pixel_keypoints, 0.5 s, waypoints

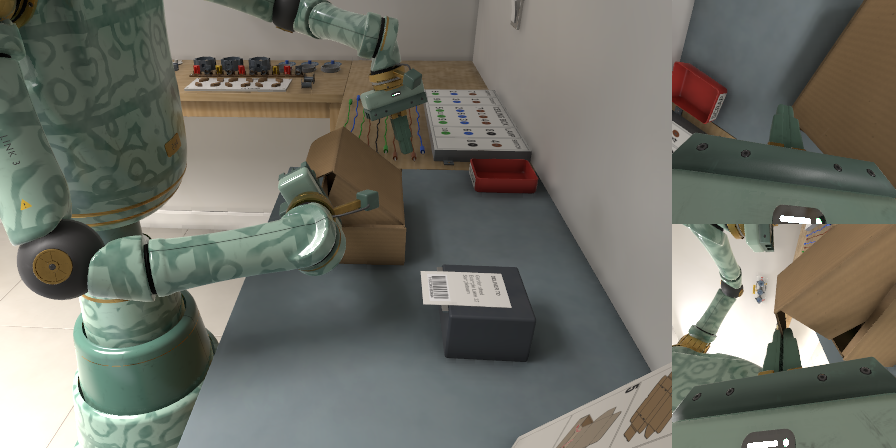R -40 -71 860, -4 -44 89, 47 78 41, 2. L 135 -150 1020, 29 88 36, -94 34 -8, 0. Base. Camera 518, -2 -87 -50

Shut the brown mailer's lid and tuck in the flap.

R476491507474443512482452507 L576355377577454399591451394 B500500500
